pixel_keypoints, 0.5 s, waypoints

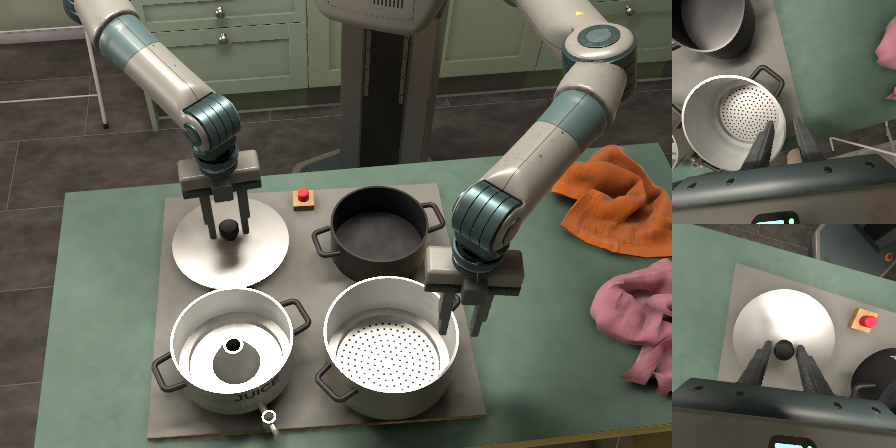R -191 7 1402, 0 62 78, 98 -16 13, 46. L 185 152 1187, -1 63 78, 100 5 -2, 36. Base. Camera 2016, 1 -63 -78

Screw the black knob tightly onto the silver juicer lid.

R385437500375516495411493505 L633581500 B500500499
